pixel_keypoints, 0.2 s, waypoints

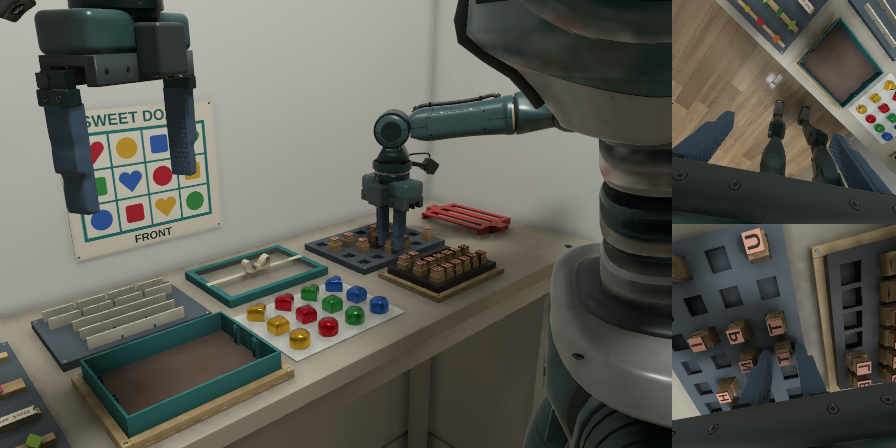R 102 31 1048, 1 95 32, 66 23 -72, 27. L -155 -37 442, 1 95 32, 34 -30 89, 110. Base. Camera 398, -1 -95 -32

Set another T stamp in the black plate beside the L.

R554434501544523501562532502 B500500500
